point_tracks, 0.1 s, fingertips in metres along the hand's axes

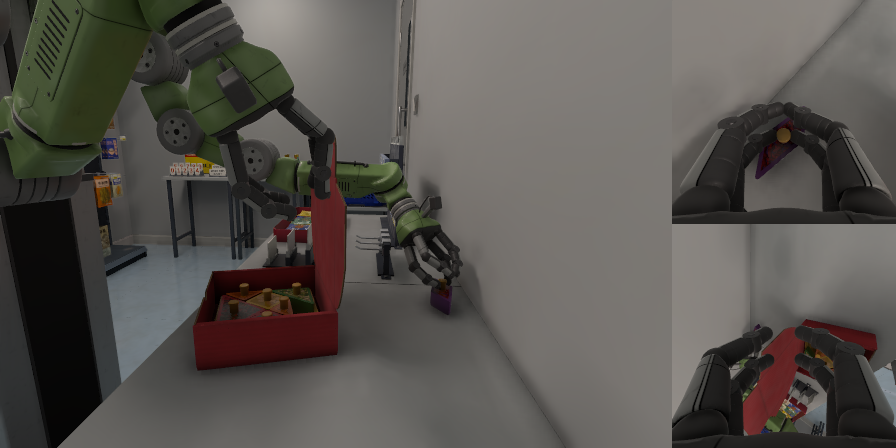R -39 -34 387, 43 76 48, -85 52 -5, 24, tips 18 -20 146, 18 20 147, -18 20 147, -18 -20 146. L 216 102 714, 39 79 -48, -85 12 -51, 0, tips 18 6 146, 18 -7 146, -18 -15 146, -18 15 146. Base. Camera 1083, 1 -97 -23
0: (234.8, 85.0, 0.329)
1: (316.2, 180.8, 0.388)
2: (280.9, 201.9, 0.386)
3 thumb: (0.018, -0.020, 0.146)
4 index: (0.018, 0.020, 0.147)
5 middle: (-0.018, 0.020, 0.147)
6 ring: (-0.018, -0.020, 0.146)
10: (414.6, 226.4, 0.771)
11: (441.5, 275.7, 0.708)
12: (448.5, 273.7, 0.719)
13 thumb: (0.018, 0.006, 0.146)
14 index: (0.018, -0.007, 0.146)
15 middle: (-0.018, -0.015, 0.146)
16 ring: (-0.018, 0.015, 0.146)
base: (0.000, 0.000, 0.000)

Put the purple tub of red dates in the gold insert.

0: (234.1, 84.6, 0.329)
1: (315.7, 180.5, 0.388)
2: (280.4, 201.6, 0.386)
4 index: (0.018, 0.020, 0.146)
5 middle: (-0.018, 0.021, 0.147)
10: (404.5, 219.2, 0.761)
11: (430.8, 268.5, 0.698)
12: (438.1, 266.6, 0.709)
13 thumb: (0.018, 0.003, 0.145)
14 index: (0.018, -0.003, 0.144)
15 middle: (-0.018, -0.011, 0.144)
16 ring: (-0.018, 0.011, 0.144)
